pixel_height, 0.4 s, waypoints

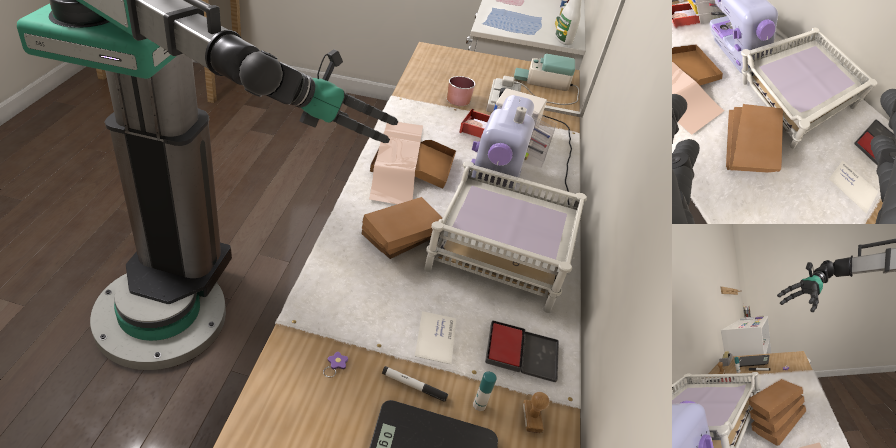R 92 607 1036, 79 51 34, 49 -20 -85, 126, tips 18 -74 147, 18 74 147, -18 74 147, -18 -74 147. Camera 1007, 4 65 76, 100 -5 0

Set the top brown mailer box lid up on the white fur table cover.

R400101414525503504500i500500500m500500500
